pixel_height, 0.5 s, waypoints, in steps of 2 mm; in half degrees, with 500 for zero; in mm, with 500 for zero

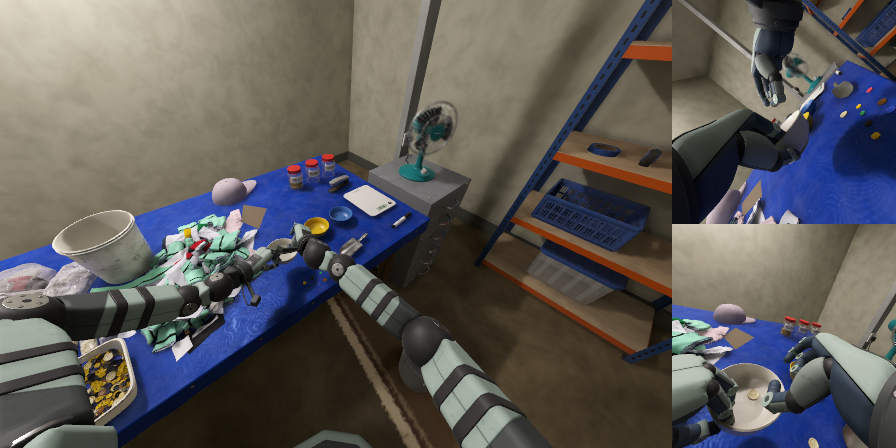R -149 523 509, -57 76 30, 7 -32 94, 18, tips 14 18 91, 14 61 92, 5 37 62, -8 34 56. L -191 578 464, 30 82 50, -42 58 -70, 0, tips 13 -31 105, 19 -43 106, 4 -42 104, -10 -43 102. Camera 1423, 0 66 75, 100 0 0

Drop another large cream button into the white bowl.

R310248437487535503499t500500500i500500500m500500500r500500499 L276261423t501476489i497515493m500503499r500505498
